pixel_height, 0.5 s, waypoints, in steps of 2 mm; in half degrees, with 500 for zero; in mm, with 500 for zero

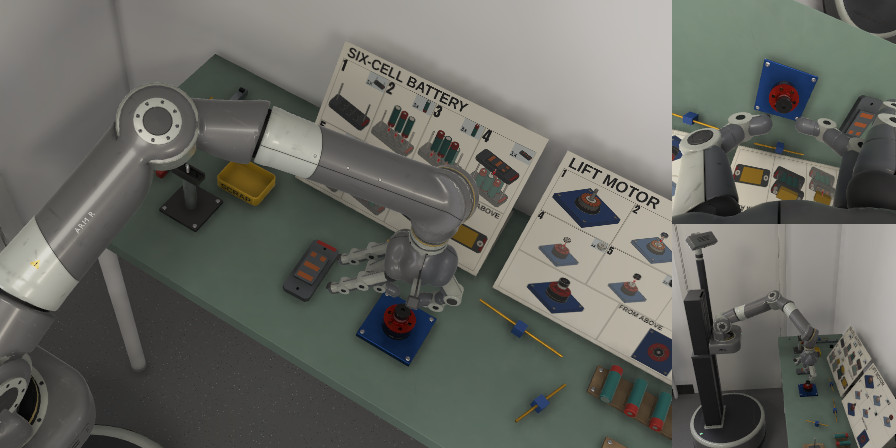R 228 1069 616, 0 100 0, -96 0 29, 28, tips 0 -27 158, 30 123 158, 0 24 160, -30 123 158. Camera 1984, 8 81 58, 100 -10 0

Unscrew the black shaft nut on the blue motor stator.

R401308436500505500499t500500500i500502498m500500501r500502498
